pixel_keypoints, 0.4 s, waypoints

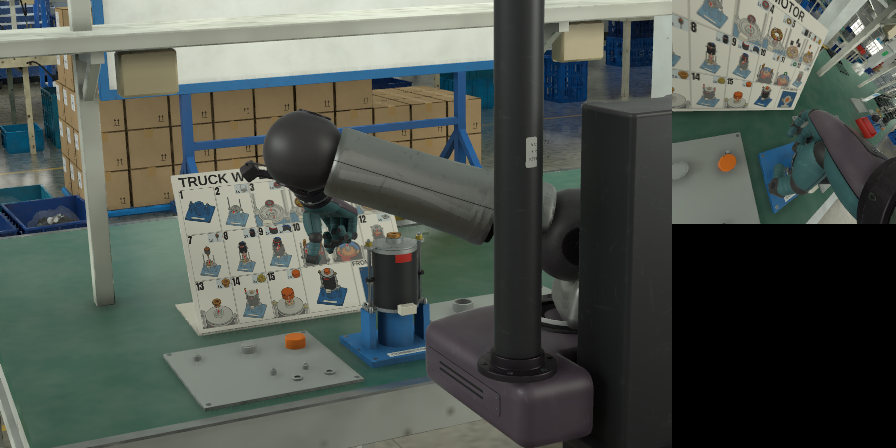R -20 61 1879, 4 96 26, 37 -26 89, 29, tips 16 16 107, 16 77 108, 7 43 74, -10 41 66, -22 39 60. Base. Camera 662, -3 -97 -24

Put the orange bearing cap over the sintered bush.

R457528510455637509465622512t500500500i500500500m500500500r500500500l500500500 B500500500
